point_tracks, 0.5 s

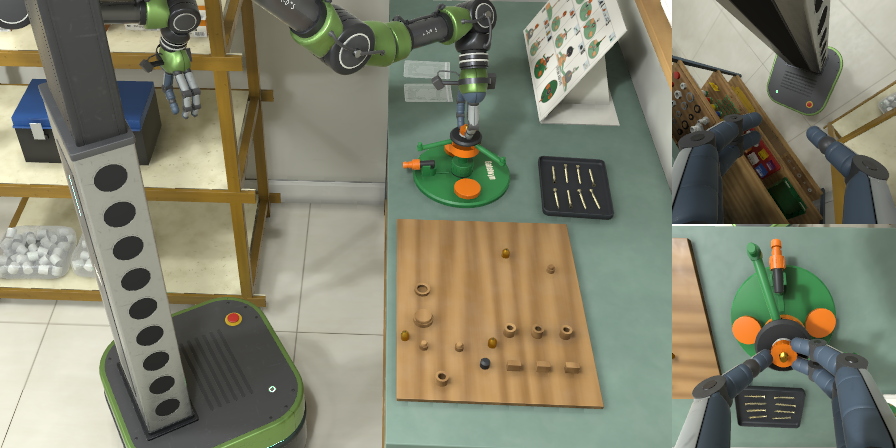R 285 -210 1852, 1 72 69, -5 -69 72, 18, tips 0 -20 145, 12 16 146, -12 14 146. L -351 -262 1952, 10 93 35, -63 -21 75, 49, tips 0 34 146, 12 -32 146, -12 -33 147. Base. Camera 2118, -1 -72 -69
0: (472.2, 79.6, 1.768)
1: (468.1, 131.4, 1.838)
2: (465.3, 120.6, 1.866)
3: (0.000, -0.020, 0.145)
4: (0.012, 0.016, 0.146)
5: (-0.012, 0.014, 0.146)
10: (172.4, 55.6, 1.910)
11: (173.9, 106.5, 1.978)
12: (188.8, 109.9, 1.926)
13: (0.000, 0.034, 0.146)
14: (0.012, -0.032, 0.146)
15: (-0.012, -0.033, 0.147)
base: (0.000, 0.000, 0.000)

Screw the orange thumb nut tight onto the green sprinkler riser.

0: (472.2, 79.1, 1.768)
1: (462.6, 127.8, 1.845)
2: (469.9, 123.4, 1.856)
3: (0.000, -0.012, 0.142)
4: (0.012, 0.009, 0.144)
5: (-0.012, 0.008, 0.144)
10: (172.4, 55.6, 1.910)
11: (173.9, 106.5, 1.978)
12: (188.9, 109.9, 1.925)
14: (0.012, -0.033, 0.146)
